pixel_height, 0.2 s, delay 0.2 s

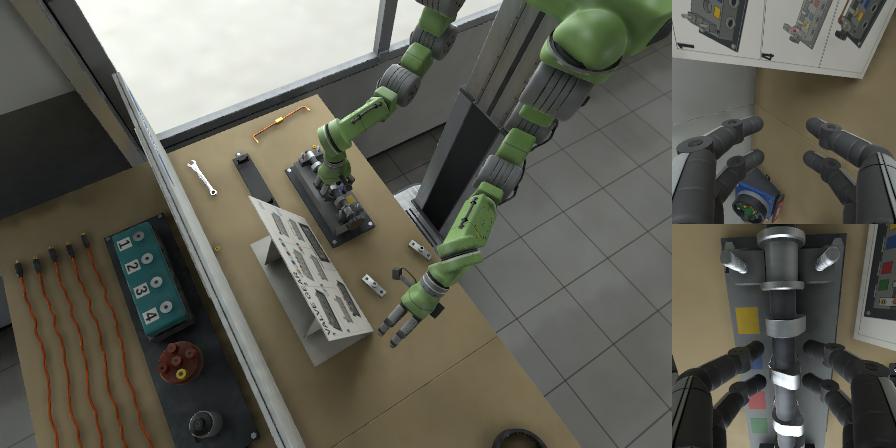R 26 1022 647, 2 100 1, -86 2 -50, 36, tips 19 -26 146, 18 26 147, -18 26 147, -18 -26 147. L 165 920 190, -46 75 -48, 56 66 50, 40, tips 18 28 147, 18 -28 147, -18 -27 147, -18 28 146. Base. Camera 1119, 3 89 46, 100 -3 0

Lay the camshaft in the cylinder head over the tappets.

R333189099514500477499t500500500i500500499m500500500r500500500 L393331199500500500501t500500500i500500500m500500500r500500500
